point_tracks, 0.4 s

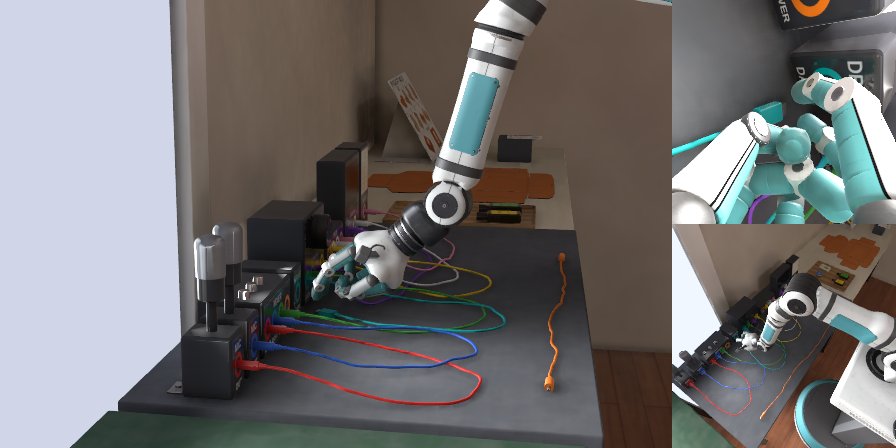R -8 122 1719, -73 62 28, -2 -44 90, 23, tips 0 18 118, 24 -10 149, 12 15 147, 16 -14 97, 23 8 75. Base. Camera 519, 0 -98 -21
0: (385.2, 252.9, 1.685)
1: (330.5, 304.2, 1.700)
2: (330.1, 290.9, 1.739)
3: (0.000, 0.018, 0.118)
4: (0.024, -0.010, 0.149)
5: (0.012, 0.015, 0.147)
6: (0.016, -0.014, 0.097)
7: (0.023, 0.008, 0.075)
base: (0.000, 0.000, 0.000)

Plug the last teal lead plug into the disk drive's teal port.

0: (385.4, 257.2, 1.684)
1: (332.2, 311.0, 1.695)
2: (331.4, 295.7, 1.741)
3: (0.000, 0.028, 0.101)
4: (0.020, -0.007, 0.147)
5: (0.012, 0.016, 0.147)
6: (0.012, -0.017, 0.093)
7: (0.020, 0.007, 0.094)
